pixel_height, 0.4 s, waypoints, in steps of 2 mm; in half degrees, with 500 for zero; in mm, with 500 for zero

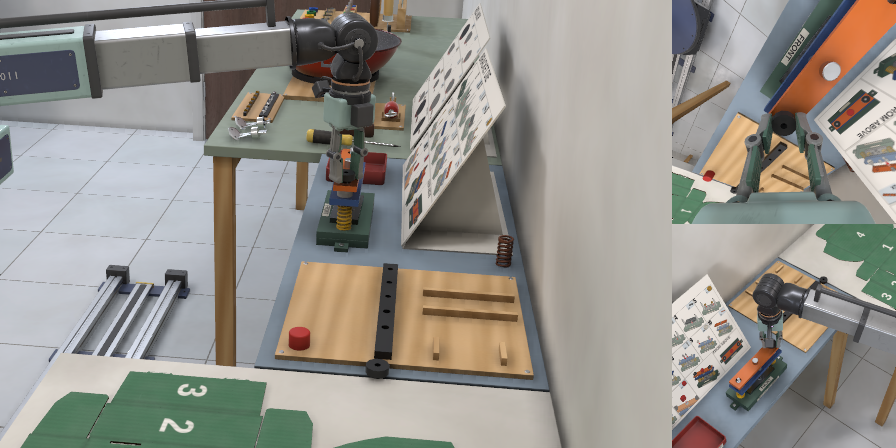R 39 555 1531, 0 100 0, 83 0 56, 29. Camera 1487, 2 39 92, 100 -4 0

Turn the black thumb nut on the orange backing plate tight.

R345170466500626500491
